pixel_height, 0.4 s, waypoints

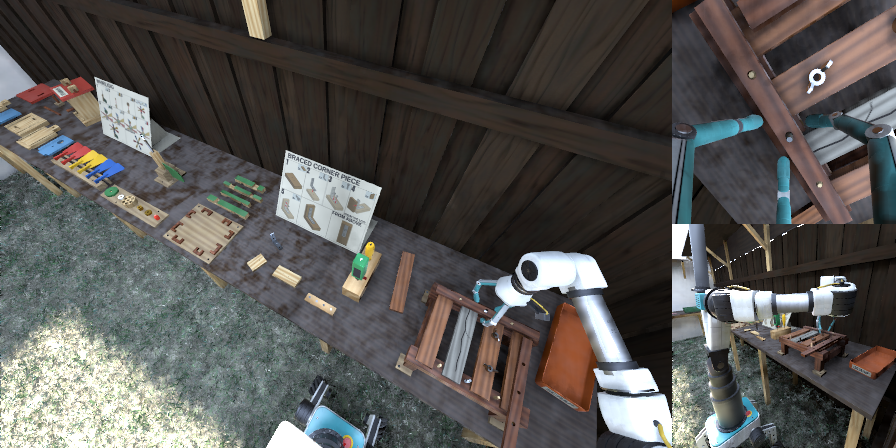R 465 849 264, 0 100 0, -100 0 -1, 57, tips 0 -35 199, 31 17 200, -30 17 199. Base. Camera 988, 0 82 57, 100 1 0

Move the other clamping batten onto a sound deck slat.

R485308139500500500474t500514500i486493500m512494500 B500500500
